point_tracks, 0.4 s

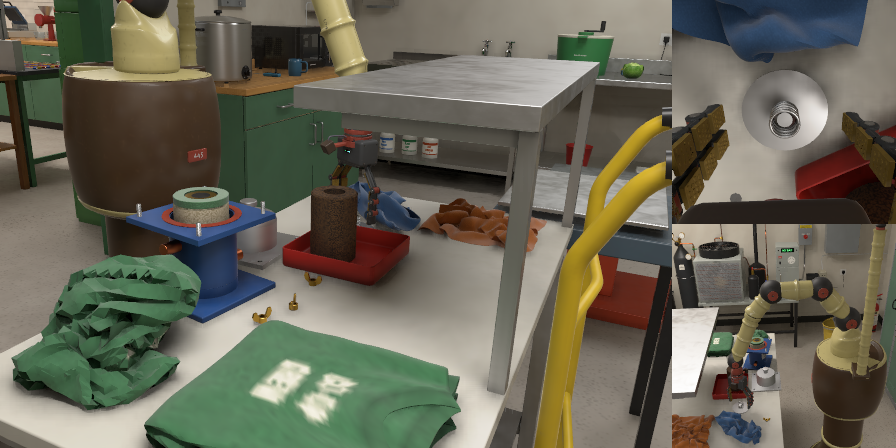R 43 -25 1426, -4 94 33, 59 28 -75, 112. Camera 483, 3 -94 -33
0: (355.6, 162.1, 1.386)
1: (336.5, 204.9, 1.475)
2: (371.2, 220.2, 1.376)

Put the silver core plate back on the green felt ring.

0: (356.1, 173.9, 1.393)
1: (337.2, 215.9, 1.483)
2: (371.7, 231.8, 1.383)
